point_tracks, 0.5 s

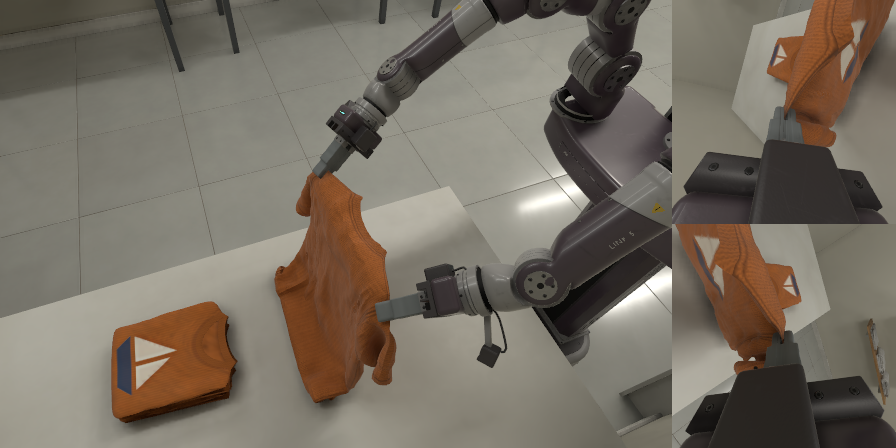R -26 -100 817, -63 76 13, -63 -41 -66, 2. L 77 134 652, -84 29 46, 52 16 84, 3. Base. Camera 1732, 0 -58 -82
0: (361.5, 121.3, 0.801)
1: (325.2, 173.8, 0.824)
2: (317.6, 168.0, 0.809)
10: (461.4, 293.3, 0.596)
11: (388.2, 310.2, 0.661)
12: (382.0, 310.4, 0.642)
base: (0.000, 0.000, 0.000)

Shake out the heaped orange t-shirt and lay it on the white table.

0: (385.9, 133.8, 0.850)
1: (351.7, 183.4, 0.876)
2: (345.6, 179.0, 0.862)
10: (485.3, 296.2, 0.646)
11: (416.3, 312.3, 0.714)
12: (411.1, 312.6, 0.696)
